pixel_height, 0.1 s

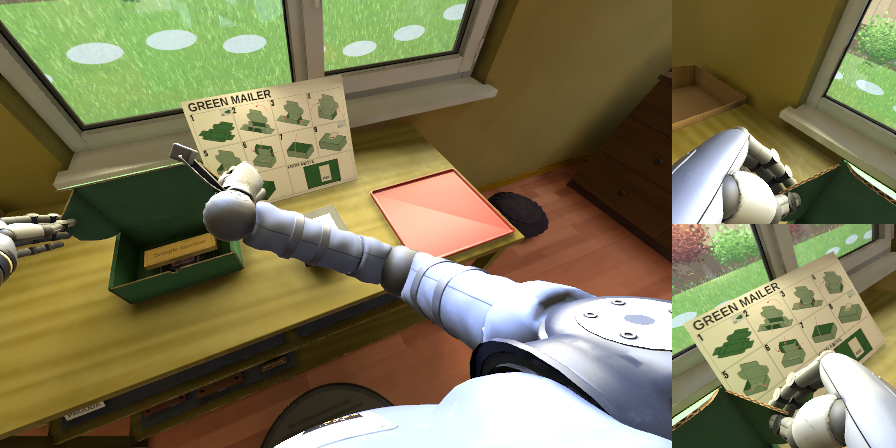R -241 398 425, -69 59 42, 51 -1 86, 0, tips 15 40 124, 24 53 126, 6 54 124, -10 43 56, -22 41 51. L -519 398 318, 23 60 77, 95 2 -30, 0, tips 16 -38 125, 21 -52 124, 4 -51 125, -12 -47 121, -28 -49 110. Base. Head -20 52. Camera 588, 0 78 62, 100 0 0

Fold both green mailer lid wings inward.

R218187189497514510500t502514495i497492497m500495498r500500500l501499501 L070223189504487491501t501484494i500504498m500505498r500502499l500499500 B500500500
